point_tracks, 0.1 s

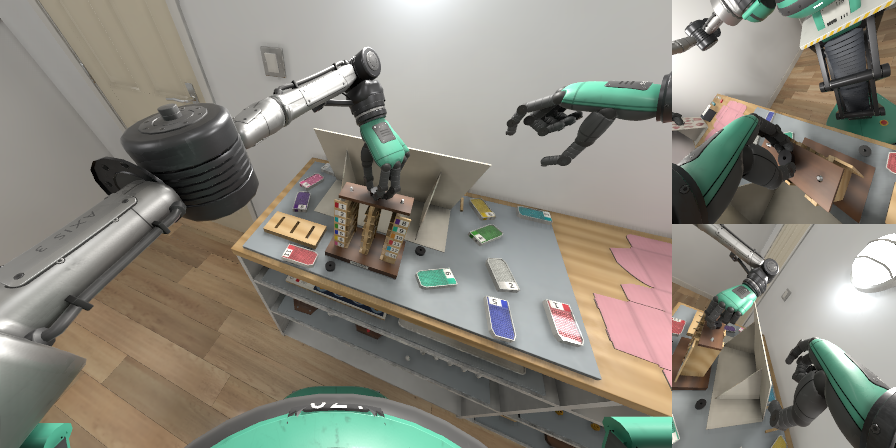R 339 -137 396, -22 43 88, -60 -77 22, 41, tips 15 9 117, 15 86 118, 6 44 75, -10 40 66, -22 39 59. L 86 -74 487, 0 68 74, -54 -62 57, 17, tips 15 -30 124, 24 -60 125, 6 -65 126, -10 -42 56, -22 -42 51. Base. Head 0 45. Camera 540, 0 -67 -74
0: (616.5, 78.1, 0.291)
1: (540.6, 157.7, 0.390)
2: (513.3, 133.8, 0.403)
3: (0.015, 0.009, 0.117)
4: (0.015, 0.086, 0.118)
5: (0.006, 0.044, 0.075)
6: (-0.010, 0.040, 0.066)
7: (-0.022, 0.039, 0.059)
10: (382.9, 135.8, 0.398)
11: (369.0, 184.5, 0.497)
12: (380.0, 193.7, 0.476)
13: (0.015, -0.030, 0.124)
14: (0.024, -0.060, 0.125)
15: (0.006, -0.065, 0.126)
16: (-0.010, -0.042, 0.056)
17: (-0.022, -0.042, 0.051)
base: (0.000, 0.000, 0.000)
head: (0.001, 0.785)

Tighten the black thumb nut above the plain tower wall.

0: (616.9, 78.3, 0.291)
1: (540.9, 157.8, 0.390)
2: (513.6, 133.9, 0.403)
3: (0.015, 0.008, 0.117)
7: (-0.021, 0.040, 0.058)
10: (383.3, 135.5, 0.398)
11: (371.2, 186.1, 0.493)
12: (377.8, 191.6, 0.480)
13: (0.013, -0.040, 0.121)
14: (0.022, -0.056, 0.123)
15: (0.006, -0.059, 0.123)
16: (-0.010, -0.043, 0.056)
